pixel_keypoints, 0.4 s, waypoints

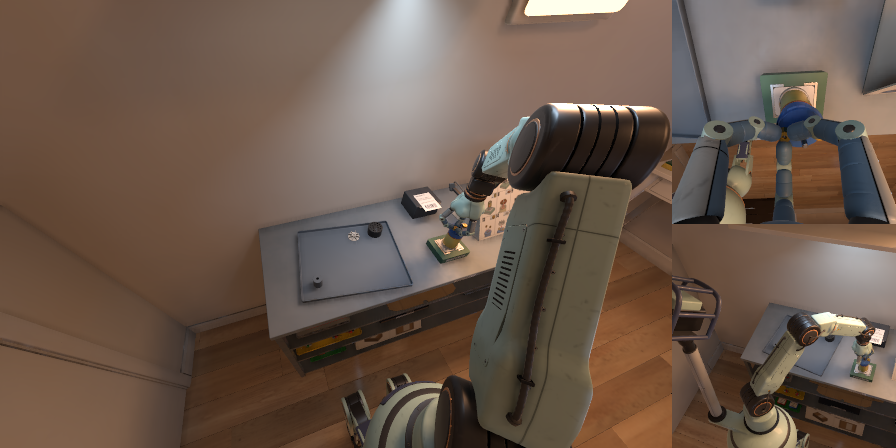R 408 17 771, 1 67 75, 96 19 -18, 9, tips 0 -12 132, 11 6 132, -11 7 131. Base. Camera 1515, 0 -67 -74

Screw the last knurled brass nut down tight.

R632468501610505500622507501t500498500i502500500m498501500 B500501500
